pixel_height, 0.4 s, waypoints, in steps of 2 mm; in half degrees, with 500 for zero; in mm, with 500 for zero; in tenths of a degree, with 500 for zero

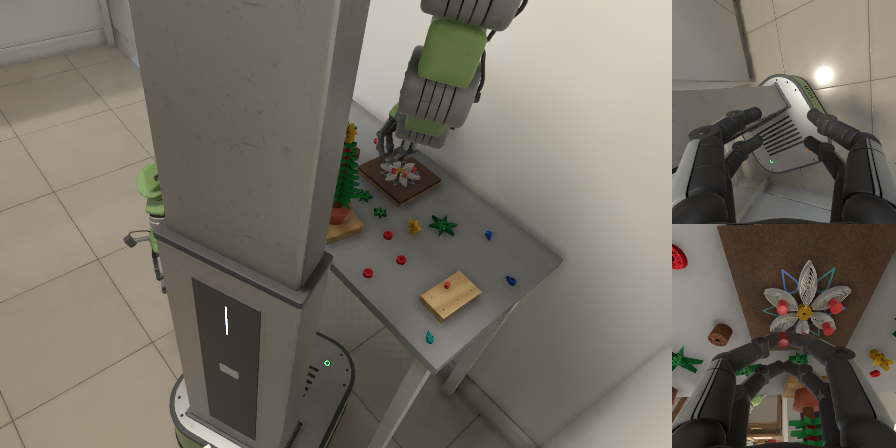R 244 779 984, -26 94 -22, 65 0 -76, 4, tips 18 -10 146, 18 10 146, -18 5 144, -18 -7 144. L -275 1030 721, 9 91 -41, -43 41 80, 50, tips 18 33 147, 18 -33 147, -18 -33 147, -18 33 147. Base. Camera 1630, 10 73 68, 99 -13 0

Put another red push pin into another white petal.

R387156424504500494496t500507497i500489495m500493496r500507497 L169279300500500500501t500500500i500500500m500500500r500500500 B500500500
